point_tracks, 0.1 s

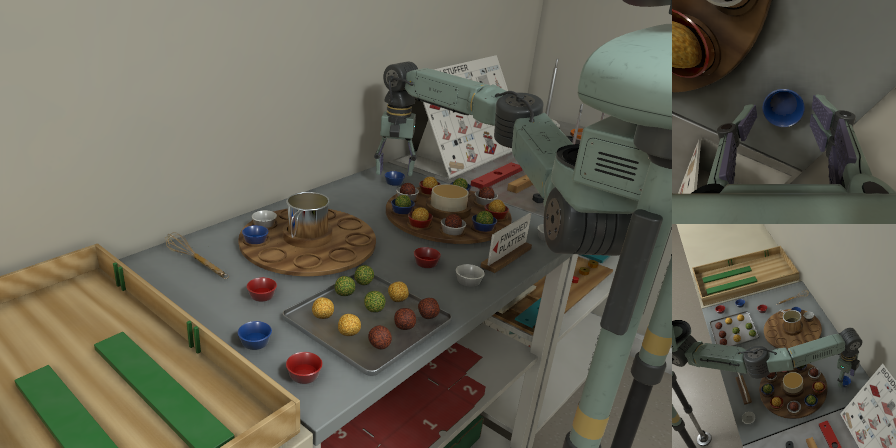R 159 -150 1598, -2 89 45, -98 -12 19, 70. Base. Camera 1445, 2 -89 -45
0: (397.1, 124.0, 1.544)
1: (410.7, 168.8, 1.590)
2: (377.6, 165.6, 1.606)
base: (0.000, 0.000, 0.000)

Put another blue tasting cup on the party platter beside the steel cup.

0: (396.8, 128.6, 1.550)
1: (410.3, 173.2, 1.595)
2: (377.3, 169.8, 1.612)
